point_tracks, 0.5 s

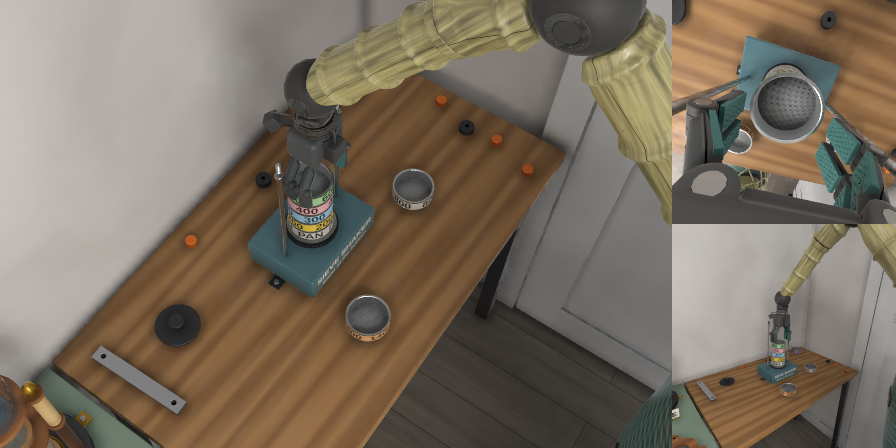R -33 -79 1483, 0 51 86, 58 -70 41, 87. Camera 1458, 0 -52 -86
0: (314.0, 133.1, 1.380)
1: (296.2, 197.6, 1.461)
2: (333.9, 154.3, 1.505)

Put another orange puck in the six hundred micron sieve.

0: (378.1, 155.3, 1.360)
1: (364.5, 209.7, 1.451)
2: (385.7, 184.8, 1.476)
